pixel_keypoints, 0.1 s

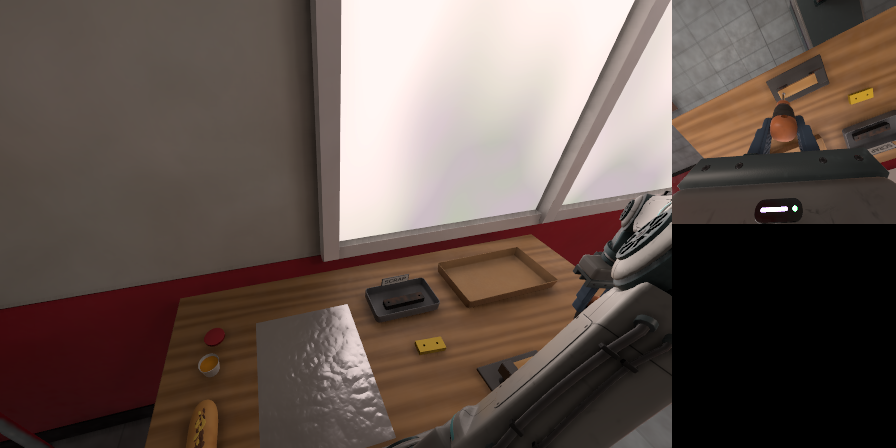R 544 175 610, -1 83 56, -100 -6 8, 32. Base. Camera 769, 0 -82 -57

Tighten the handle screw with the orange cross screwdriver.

R783557497755618506748623490 B500500500
